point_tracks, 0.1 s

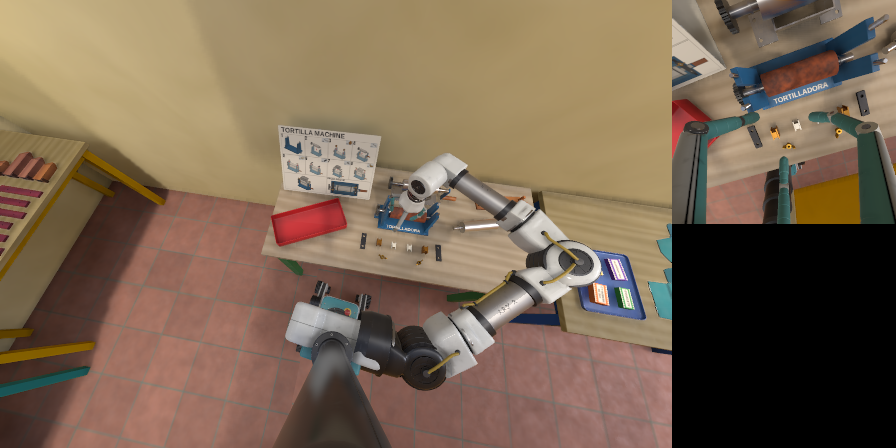R 256 -20 903, 0 36 93, 53 79 -31, 86, tips 0 -49 200, 43 25 199, -43 25 200. Base. Camera 1018, 0 -36 -93
0: (407.4, 205.3, 0.791)
1: (390.5, 208.1, 0.919)
2: (406.6, 228.6, 0.887)
3: (0.000, -0.049, 0.200)
4: (0.043, 0.025, 0.199)
5: (-0.043, 0.025, 0.200)
base: (0.000, 0.000, 0.000)

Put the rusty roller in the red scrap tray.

0: (416.8, 196.0, 0.809)
1: (403.0, 198.6, 0.940)
2: (411.4, 221.5, 0.902)
